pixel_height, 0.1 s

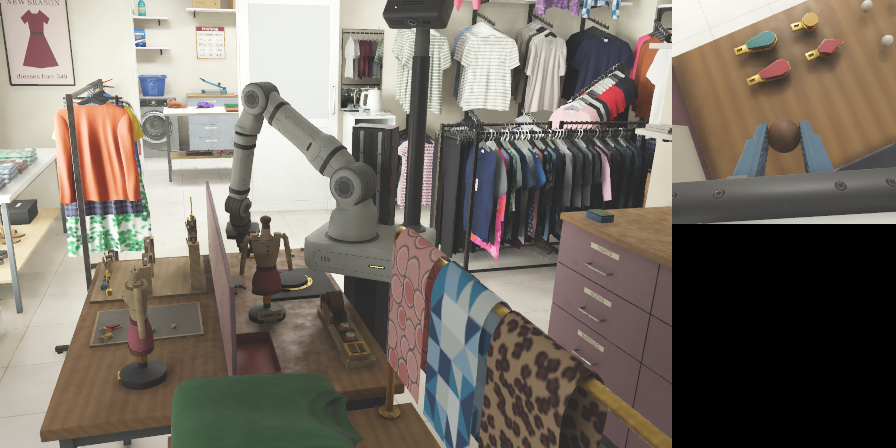R -312 711 2022, 4 87 50, 100 0 -8, 30. Base. Camera 786, 1 29 96, 100 -2 0

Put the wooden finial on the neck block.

R245241106503498500470 B500500500
